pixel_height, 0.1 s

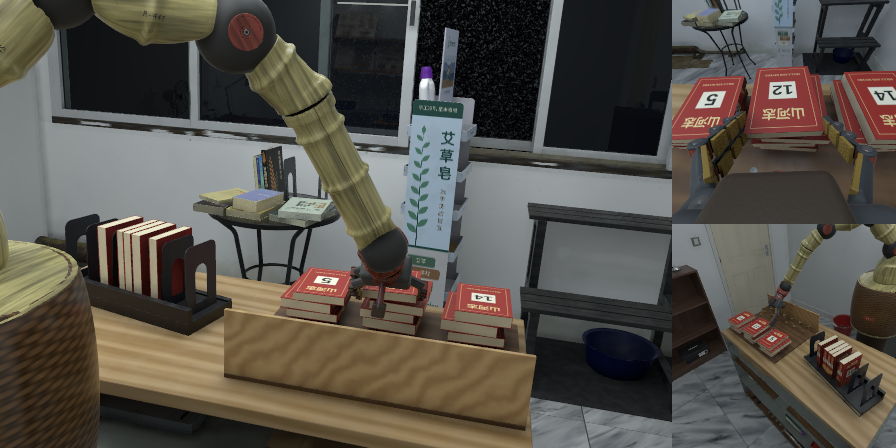R 136 481 1200, 15 60 79, 98 0 -19, 112. Base. Camera 588, 1 27 96, 100 -5 0

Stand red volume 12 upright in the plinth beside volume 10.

R389284120489500502490 B500500500
